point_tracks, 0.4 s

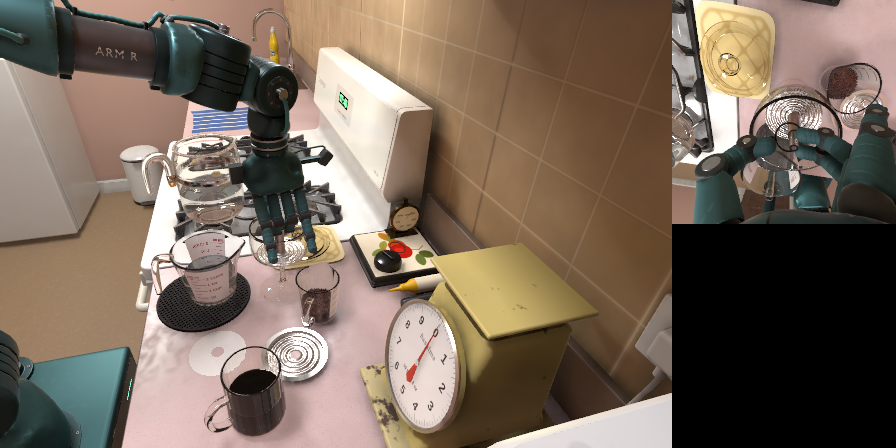R -110 0 730, -3 81 58, 41 54 -73, 20, tips 0 -18 126, 35 95 136, 12 20 129, -12 20 129, -35 97 134. Camera 1460, 0 -84 -54
0: (270.3, 163.6, 0.660)
1: (271.5, 217.0, 0.745)
2: (278.2, 228.8, 0.715)
3: (0.000, -0.018, 0.126)
4: (0.035, 0.095, 0.136)
5: (0.012, 0.020, 0.129)
6: (-0.012, 0.020, 0.129)
7: (-0.035, 0.097, 0.134)

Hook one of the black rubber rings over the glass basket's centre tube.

0: (270.1, 161.9, 0.662)
1: (270.3, 213.5, 0.752)
2: (279.1, 228.9, 0.713)
3: (0.000, -0.026, 0.129)
4: (0.035, 0.103, 0.129)
5: (0.012, 0.026, 0.132)
6: (-0.012, 0.024, 0.131)
7: (-0.035, 0.103, 0.129)
